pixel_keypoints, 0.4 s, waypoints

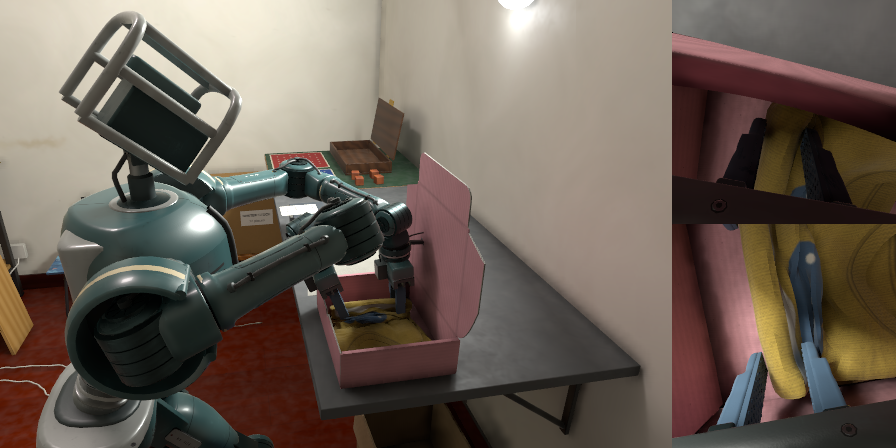R 11 186 1126, 36 82 43, 20 39 -90, 31. L 140 179 1149, 9 91 41, 20 39 -90, 31. Base. Camera 666, 0 -92 -40

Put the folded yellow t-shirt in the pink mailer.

R483548502501603503506623497 L557535502564615497556596503 B500500500
